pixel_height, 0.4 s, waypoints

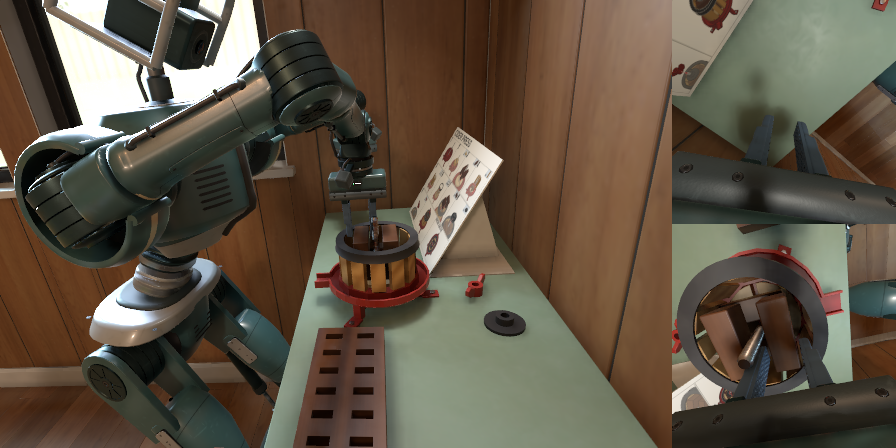R 21 326 759, 0 100 0, -100 0 8, 37. L 31 312 1080, 0 100 -1, -90 0 -43, 26. Base. Camera 480, -4 38 93, 100 10 0

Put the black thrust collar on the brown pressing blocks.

R359213187500500500500 L364180174500500500521 B500500500
